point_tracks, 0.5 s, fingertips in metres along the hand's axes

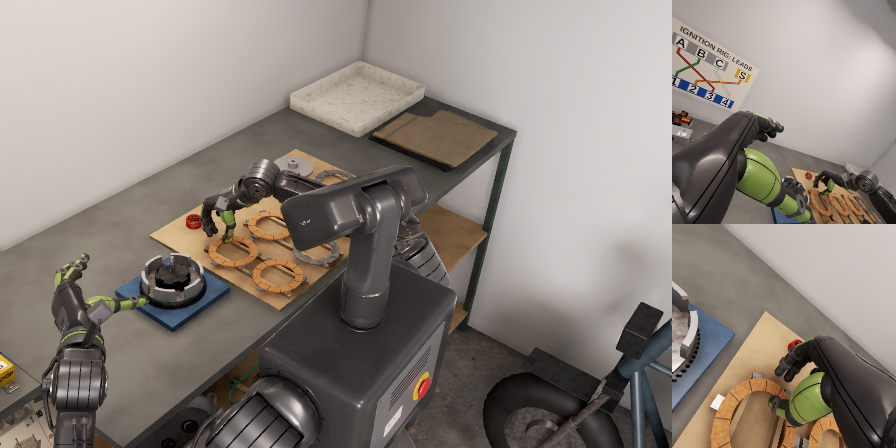R -266 23 1755, -11 80 59, -80 -42 43, 25, tips 15 27 124, 24 67 125, 6 67 125, -10 40 66, -22 39 60. L -351 90 1206, 37 -30 88, 84 51 -18, 96, tips 15 12 123, 21 -106 124, 4 -106 125, -13 -107 122, -28 -104 102. Base. Camera 1107, 9 -81 -58
0: (218.9, 189.6, 1.684)
1: (225.2, 237.5, 1.745)
2: (210.7, 228.9, 1.764)
3 thumb: (0.015, 0.027, 0.124)
4 index: (0.024, 0.067, 0.125)
5 middle: (0.006, 0.067, 0.125)
6 ring: (-0.010, 0.040, 0.066)
7 little: (-0.022, 0.039, 0.060)
10: (57.7, 311.1, 1.100)
11: (139.8, 299.9, 1.196)
12: (81.0, 261.3, 1.217)
13 thumb: (0.015, 0.012, 0.123)
14 index: (0.021, -0.106, 0.124)
15 middle: (0.004, -0.106, 0.125)
16 ring: (-0.013, -0.107, 0.122)
17 little: (-0.028, -0.104, 0.102)
base: (0.000, 0.000, 0.000)

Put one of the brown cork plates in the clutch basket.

0: (218.6, 197.2, 1.694)
1: (224.2, 244.1, 1.756)
2: (211.2, 236.4, 1.774)
3 thumb: (0.015, 0.032, 0.124)
4 index: (0.024, 0.064, 0.125)
5 middle: (0.006, 0.063, 0.125)
6 ring: (-0.010, 0.040, 0.067)
7 little: (-0.021, 0.039, 0.059)
10: (57.7, 311.0, 1.101)
11: (139.8, 299.9, 1.196)
12: (81.1, 261.1, 1.217)
